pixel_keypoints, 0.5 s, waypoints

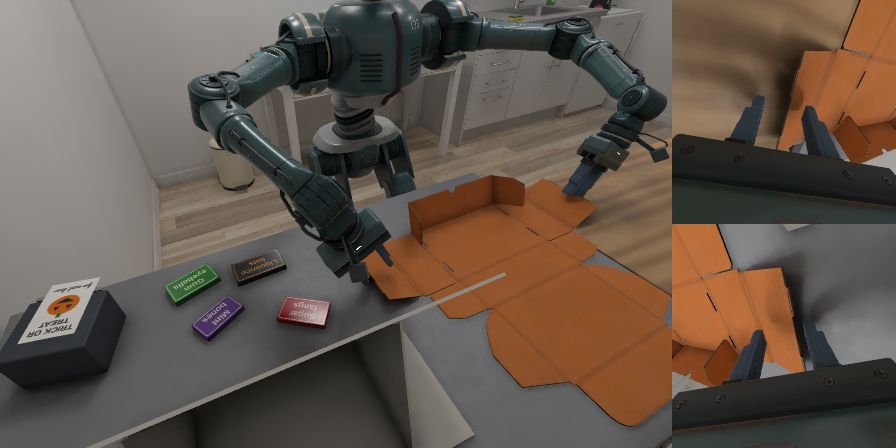R 72 84 613, 46 55 70, -78 63 2, 45. L 557 -76 775, -37 83 42, -83 -9 -55, 45. Base. Camera 489, -5 -78 -63

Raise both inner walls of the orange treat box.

R506536523555547503544569518 L770393525728448495731458482 B500500500
